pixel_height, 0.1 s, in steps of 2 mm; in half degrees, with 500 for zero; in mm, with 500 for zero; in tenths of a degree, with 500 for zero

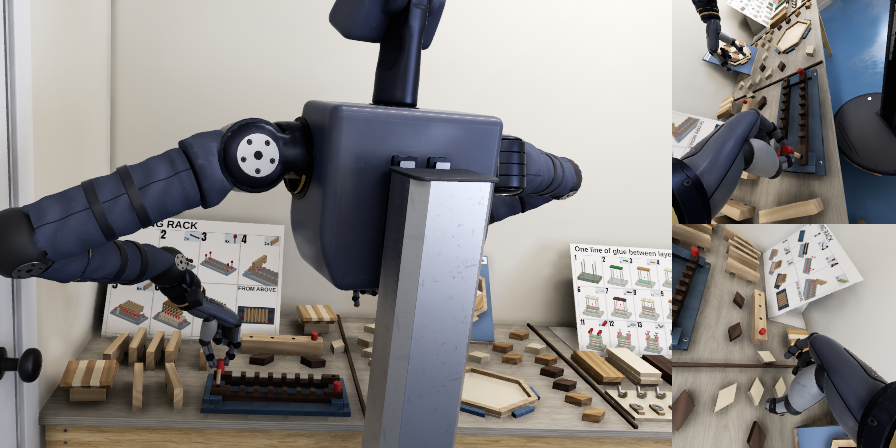R 133 498 1362, 1 100 0, -91 0 41, 47, tips 15 4 125, 15 89 125, 6 44 74, -10 40 66, -22 39 60. L -179 537 1092, 0 100 0, -84 0 -54, 3, tips 15 -35 124, 16 -60 125, 7 -45 62, -10 -43 56, -22 -42 51. Base. Camera 1491, 2 22 98, 100 -9 0

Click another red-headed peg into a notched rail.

R373305496500500500501t500500500i500501500m500500500r500500500l500500500 L218359477500500500497t501487496i502513496m500500500r500500500l501501501 B500500500
